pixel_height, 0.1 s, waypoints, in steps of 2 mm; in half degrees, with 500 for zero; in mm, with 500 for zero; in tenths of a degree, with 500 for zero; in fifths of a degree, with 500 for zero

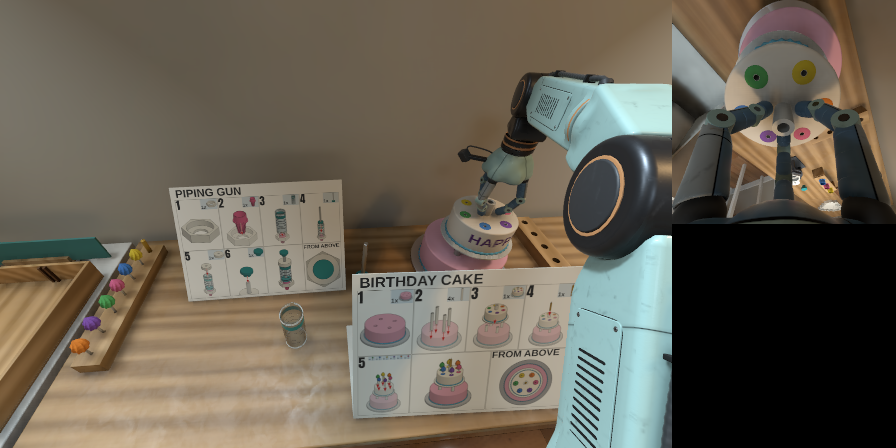R 366 409 510, 2 100 2, 84 -2 54, 30, tips 0 -23 147, 20 11 146, -20 11 147. Base. Head -6 42. Camera 1445, 0 67 74, 100 0 0

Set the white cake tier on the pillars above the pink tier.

R488206518500500500476t500506500i494497501m507496500 B500500500
